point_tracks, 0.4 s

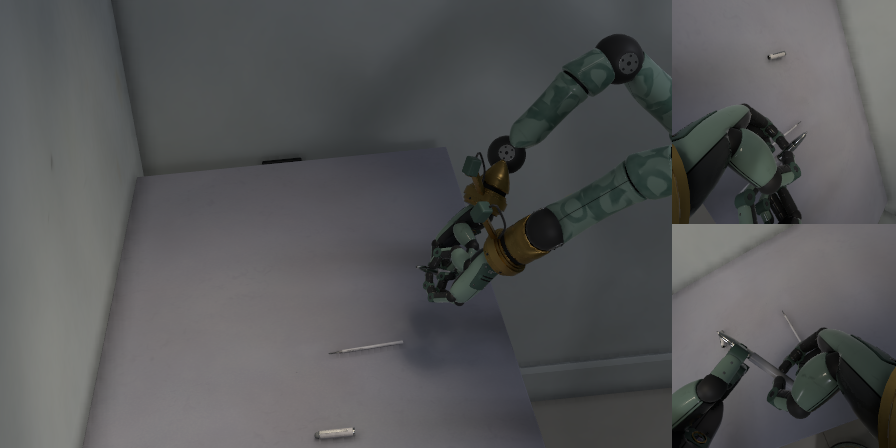R 168 81 1610, -4 88 -47, -67 33 67, 1, tips 14 28 90, 16 45 92, 5 38 52. L 129 67 1582, -64 -18 74, 25 -97 -1, 0, tips 15 -29 89, 16 -45 91, 5 -37 59. Camera 1022, -8 -86 -50
0: (451.2, 206.5, 1.667)
1: (457.1, 277.1, 1.603)
2: (446.4, 281.5, 1.617)
3: (0.014, 0.028, 0.090)
4: (0.016, 0.045, 0.092)
5: (0.005, 0.038, 0.052)
10: (489.7, 289.0, 1.493)
11: (428.1, 263.3, 1.582)
12: (424.5, 276.9, 1.583)
13: (0.015, -0.029, 0.089)
14: (0.016, -0.045, 0.091)
15: (0.005, -0.037, 0.059)

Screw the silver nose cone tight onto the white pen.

0: (451.3, 206.4, 1.667)
1: (457.0, 277.1, 1.603)
2: (446.7, 281.3, 1.617)
3: (0.016, 0.043, 0.083)
4: (0.019, 0.031, 0.081)
5: (0.005, 0.038, 0.053)
13: (0.017, -0.044, 0.082)
14: (0.019, -0.031, 0.082)
15: (0.005, -0.037, 0.054)
